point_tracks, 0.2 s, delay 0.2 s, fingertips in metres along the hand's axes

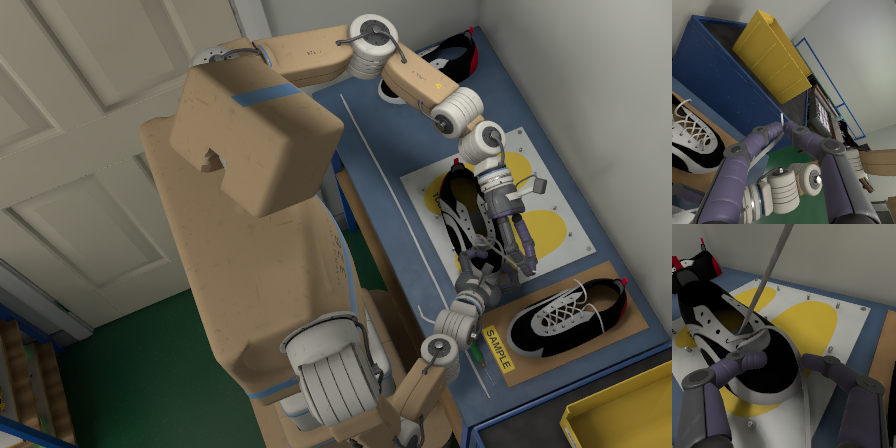R 336 72 1713, 47 -55 69, 85 48 -20, 34, tips 0 -26 130, 0 25 131. L 338 75 1446, 32 94 -14, -58 8 -81, 0, tips 0 7 147, 0 -9 148. Base. Camera 1660, -12 -41 -90
0: (475.3, 292.1, 1.630)
1: (484.0, 250.9, 1.719)
2: (507.3, 263.6, 1.708)
3 thumb: (0.000, -0.026, 0.130)
4 index: (0.000, 0.025, 0.131)
10: (503.1, 202.0, 1.462)
11: (524.6, 266.2, 1.438)
12: (529.0, 264.9, 1.454)
13 thumb: (0.000, 0.007, 0.147)
14 index: (0.000, -0.009, 0.148)
base: (0.000, 0.000, 0.000)

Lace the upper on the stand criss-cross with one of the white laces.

0: (472.3, 293.7, 1.615)
1: (482.1, 252.9, 1.703)
2: (504.4, 265.4, 1.693)
3 thumb: (0.000, -0.023, 0.130)
4 index: (0.000, 0.022, 0.131)
10: (489.6, 171.2, 1.475)
11: (510.5, 234.5, 1.450)
12: (515.0, 233.5, 1.466)
13 thumb: (0.000, -0.007, 0.141)
14 index: (0.000, 0.010, 0.139)
